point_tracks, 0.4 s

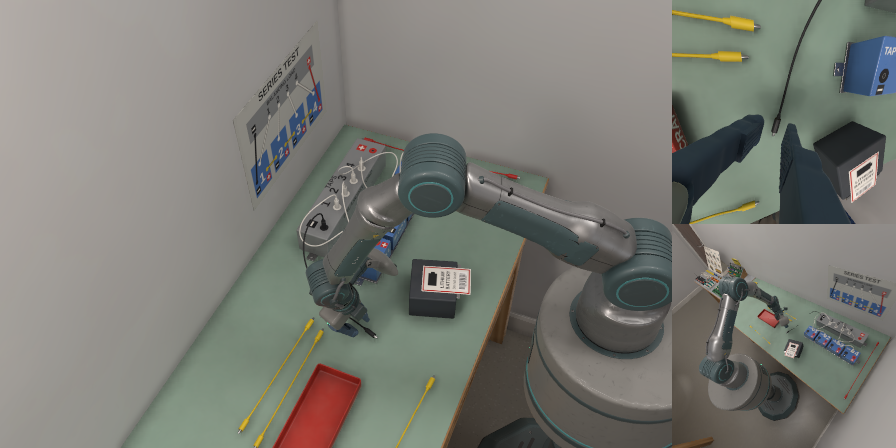R 58 217 1637, 30 40 86, 63 -76 13, 26. Camera 1447, -7 -66 -75
0: (344.9, 300.9, 1.534)
1: (353.7, 324.7, 1.634)
2: (366.3, 309.0, 1.641)

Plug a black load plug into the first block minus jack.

0: (348.9, 308.9, 1.561)
1: (358.4, 331.9, 1.661)
2: (370.8, 316.4, 1.667)
